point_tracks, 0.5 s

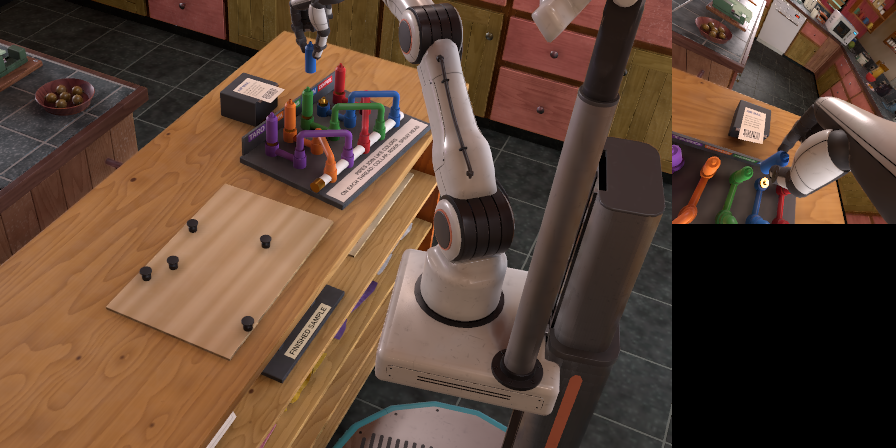R -64 -436 2031, -2 77 64, -68 -48 55, 11, tips 22 43 176, 22 86 178, 10 65 89, -14 61 79, -31 60 72. Base. Camera 1234, 5 -75 -65
0: (309.1, 1.8, 1.954)
1: (313.4, 49.6, 2.022)
2: (305.1, 45.2, 2.039)
3: (0.022, 0.043, 0.176)
4: (0.022, 0.086, 0.178)
5: (0.010, 0.065, 0.089)
6: (-0.014, 0.061, 0.079)
7: (-0.031, 0.060, 0.072)
base: (0.000, 0.000, 0.000)

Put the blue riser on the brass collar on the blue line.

0: (325.0, 27.1, 2.034)
1: (326.4, 70.9, 2.108)
2: (320.8, 67.9, 2.118)
3: (0.024, 0.062, 0.170)
4: (0.025, 0.067, 0.172)
